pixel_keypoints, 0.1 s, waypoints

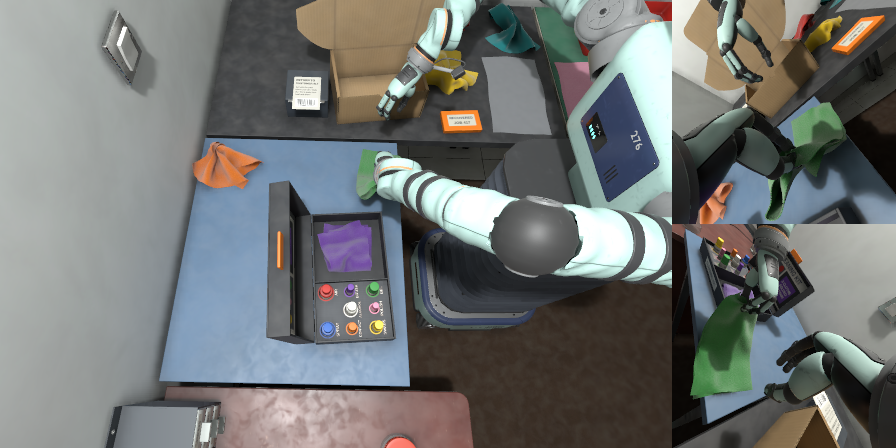R 140 -274 886, -9 43 90, -81 49 -32, 28, tips 13 19 105, 18 60 105, 3 59 105. L 111 -111 873, -3 35 94, 15 93 -34, 0, tips 13 -23 104, 17 -36 103, 4 -35 104. Base. Camera 870, 2 -39 -92

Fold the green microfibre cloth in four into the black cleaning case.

R569272500562327498549336501t500499500m500500500 L551375478544422480542411481t502479493i498512493m501506498 B500500500
